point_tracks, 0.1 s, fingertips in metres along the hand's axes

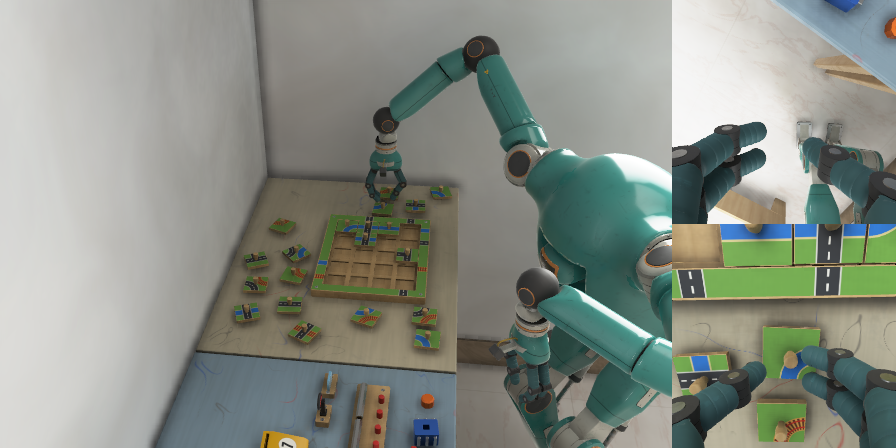R 140 -82 2150, 2 83 55, -99 -4 10, 26, tips 0 -22 145, 12 21 147, -12 21 147. L 351 305 1421, 2 83 55, -37 -51 78, 27, tips 0 23 145, 12 -21 146, -12 -21 146. Base. Camera 1199, -2 -83 -56
0: (384.8, 157.1, 2.084)
1: (392.4, 194.4, 2.148)
2: (376.1, 193.9, 2.153)
3 thumb: (0.000, -0.022, 0.145)
4 index: (0.012, 0.021, 0.147)
5 middle: (-0.012, 0.021, 0.147)
10: (528.8, 337.3, 1.355)
11: (514.2, 376.7, 1.440)
12: (528.3, 393.5, 1.403)
13 thumb: (0.000, 0.023, 0.145)
14 index: (0.012, -0.021, 0.146)
15 middle: (-0.012, -0.021, 0.146)
base: (0.000, 0.000, 0.000)

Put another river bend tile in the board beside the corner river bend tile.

0: (384.4, 158.3, 2.091)
1: (392.0, 195.3, 2.156)
2: (375.6, 194.7, 2.161)
4 index: (0.012, 0.022, 0.147)
5 middle: (-0.012, 0.022, 0.147)
10: (528.7, 337.4, 1.355)
11: (514.2, 376.8, 1.440)
12: (528.3, 393.7, 1.403)
14 index: (0.012, -0.022, 0.146)
15 middle: (-0.012, -0.022, 0.146)
